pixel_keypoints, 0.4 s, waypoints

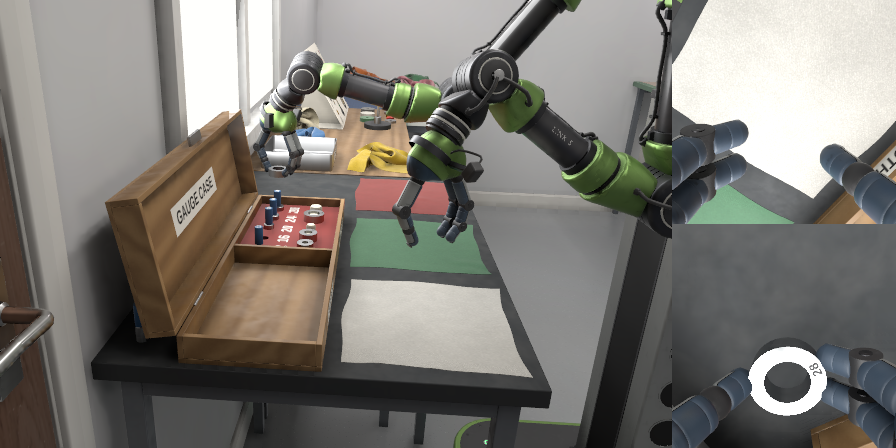R -137 -133 1393, -4 93 36, 89 20 -41, 37, tips 0 -27 145, 12 28 147, -12 28 146. L 141 13 887, -2 93 36, -89 14 -43, 44, tips 0 31 146, 12 -30 146, -12 -30 147. Base. Camera 464, 3 -93 -36

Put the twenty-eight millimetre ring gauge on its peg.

R474349410464430407483433418t500514496i500487497m500489497 L599396500576517501609507499t500500500i500500500m500500500 B500500500
